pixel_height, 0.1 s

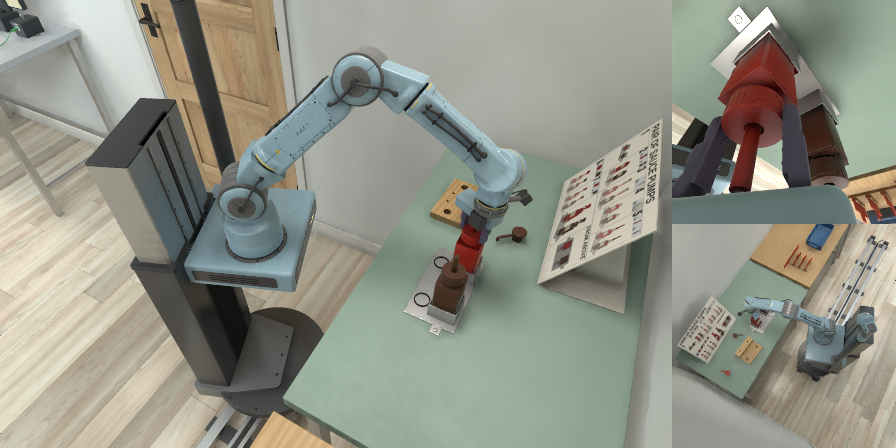R 297 771 695, 0 100 1, 58 0 -82, 48. Base. Camera 925, -3 72 70, 100 4 0

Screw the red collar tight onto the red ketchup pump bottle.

R476239147500554500490 B500500500
